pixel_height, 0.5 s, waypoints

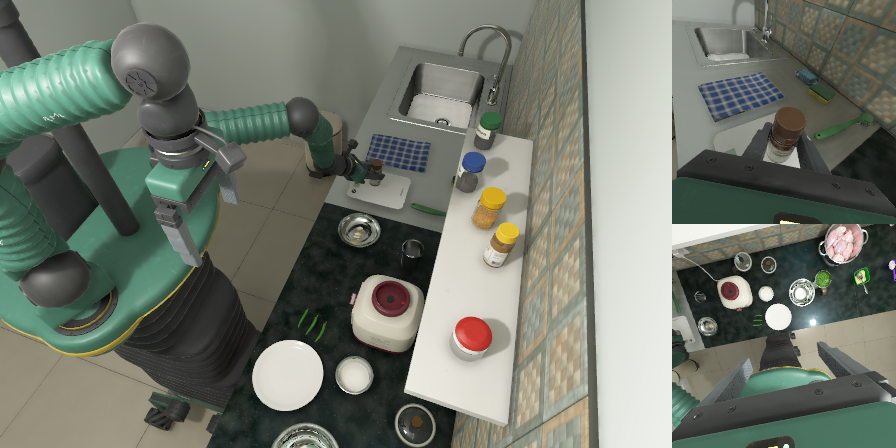R -184 492 383, 0 100 0, -30 0 -95, 110. L 145 1086 1086, 70 58 41, 50 0 -86, 42. Camera 1221, 0 79 62, 100 0 0

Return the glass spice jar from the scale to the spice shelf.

R210225729500500500500 L381172261500523499490
